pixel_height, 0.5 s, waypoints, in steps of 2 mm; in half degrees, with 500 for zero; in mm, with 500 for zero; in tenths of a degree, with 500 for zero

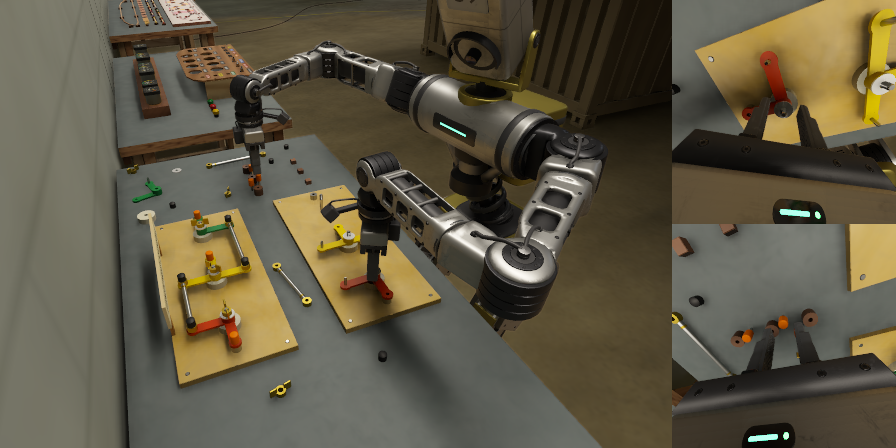R -221 575 1085, 0 100 0, 30 0 -96, 29. L 66 582 680, -1 100 0, 12 0 99, 39. Base. Camera 1496, -1 58 82, 100 1 0

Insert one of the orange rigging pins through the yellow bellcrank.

R257170453500500500500 L373265457499501500500 B499500500
